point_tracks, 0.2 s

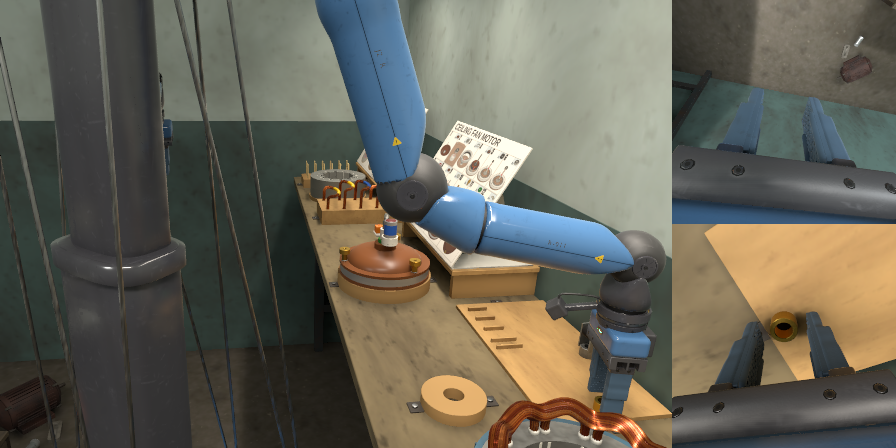R 406 258 795, -2 95 31, 12 -31 94, 44. L -448 -137 1312, -7 84 54, -98 4 -19, 40. Base. Camera 515, 2 -95 -32
0: (618.9, 323.2, 0.758)
1: (611.9, 407.5, 0.765)
2: (596.6, 381.5, 0.825)
10: (149.2, 122.6, 1.247)
11: (142.3, 168.1, 1.307)
12: (167.4, 167.7, 1.318)
base: (0.000, 0.000, 0.000)

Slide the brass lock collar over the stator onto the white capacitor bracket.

0: (617.6, 328.8, 0.760)
1: (610.8, 412.8, 0.768)
2: (595.5, 386.5, 0.828)
10: (149.4, 122.6, 1.247)
11: (142.4, 168.0, 1.307)
12: (167.5, 167.7, 1.318)
